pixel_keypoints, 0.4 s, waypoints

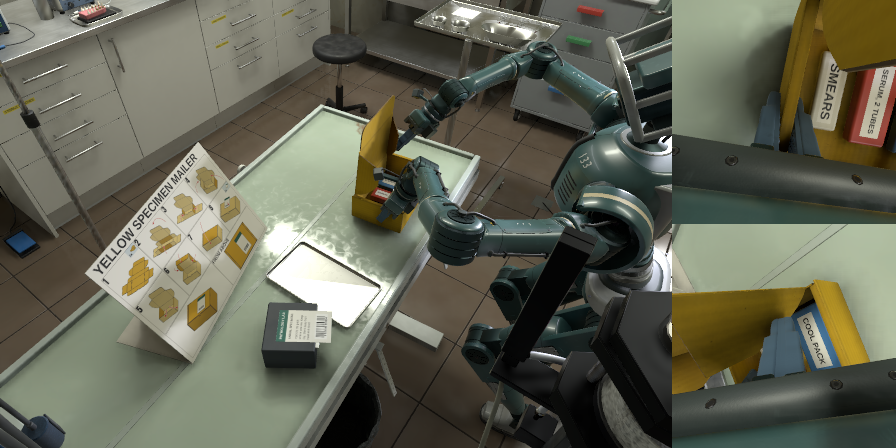R 182 -228 1315, -64 59 49, 56 -8 83, 0. L 128 -23 1234, -38 48 79, 48 -62 61, 9. Base. Camera 909, 0 -70 -72

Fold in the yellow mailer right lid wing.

R578340491547382499550382498 L567450501548481499544489503 B500500500
